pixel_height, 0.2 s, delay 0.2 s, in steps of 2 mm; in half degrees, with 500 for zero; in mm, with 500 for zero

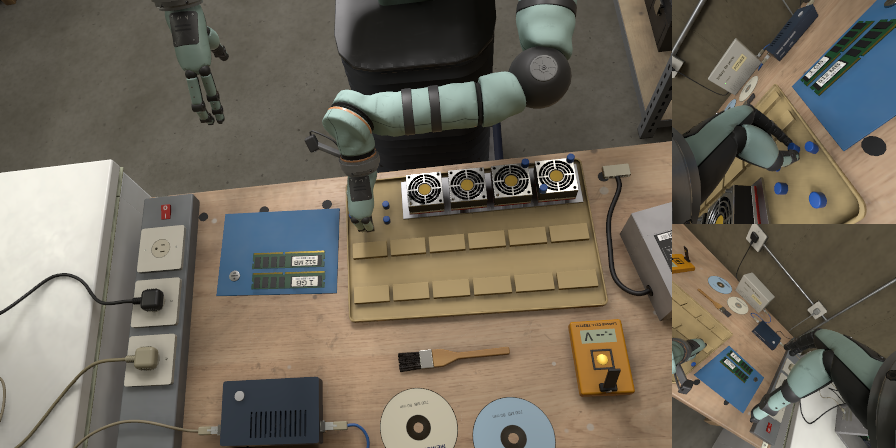R -292 655 497, 0 100 0, -3 0 -100, 81, tips 13 -10 103, 18 89 104, 3 90 105. L -150 1001 433, 0 100 -1, -5 1 100, 2, tips 13 -29 104, 13 -49 105, 6 -37 59. Camera 1900, -18 90 39, 98 20 0

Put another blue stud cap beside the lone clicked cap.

R218084622500500500500 L366209472500500500498t501496499i500503499m500500499
